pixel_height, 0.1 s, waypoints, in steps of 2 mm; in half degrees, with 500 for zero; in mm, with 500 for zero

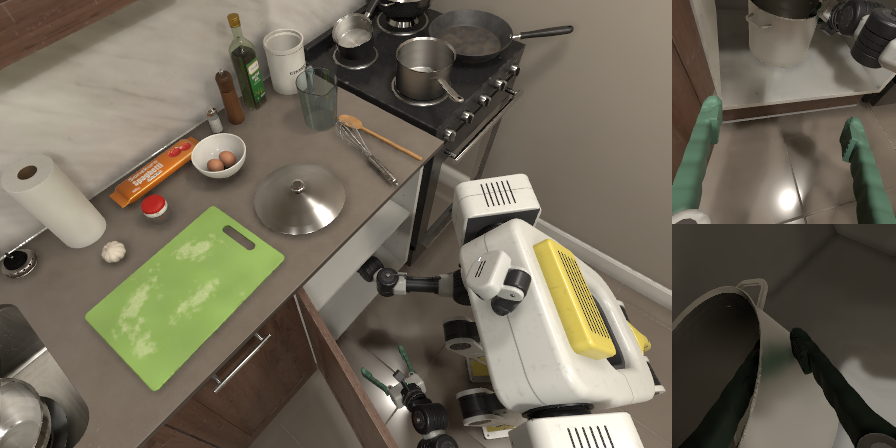R -103 1470 891, -63 43 64, 77 46 45, 14. L 78 1338 388, -43 50 75, 87 0 49, 124. Camera 1622, -4 82 57, 100 5 0

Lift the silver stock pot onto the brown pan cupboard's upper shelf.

R333252077498514507486 L382360142500500500500
